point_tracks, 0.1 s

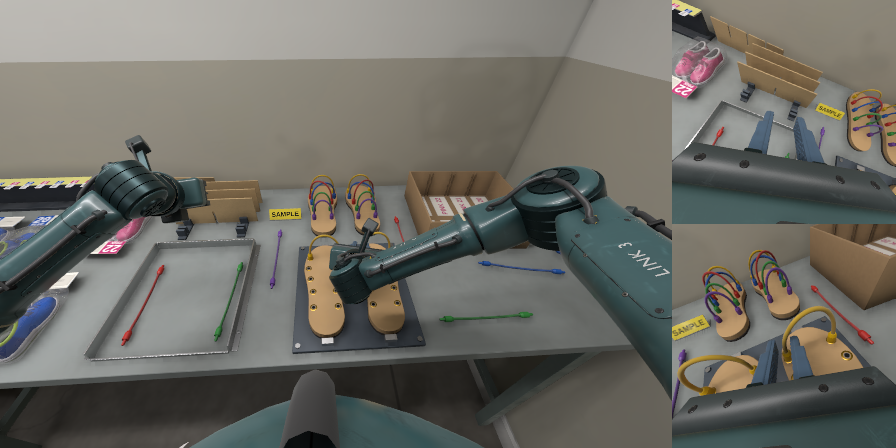R 61 57 646, 16 -19 97, 98 12 -14, 18. L -306 -50 552, -18 -2 98, 97 -17 17, 30. Base. Camera 539, 0 -75 -66
0: (355.2, 262.4, 0.530)
1: (351.8, 245.0, 0.649)
2: (367.3, 247.1, 0.644)
10: (163.7, 194.6, 0.434)
11: (202.7, 197.8, 0.556)
12: (177.7, 201.4, 0.548)
base: (0.000, 0.000, 0.000)

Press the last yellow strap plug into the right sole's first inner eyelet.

0: (354.8, 261.8, 0.528)
1: (351.5, 244.5, 0.646)
2: (367.0, 246.6, 0.641)
10: (163.7, 194.6, 0.434)
11: (202.7, 197.8, 0.557)
12: (177.7, 201.4, 0.548)
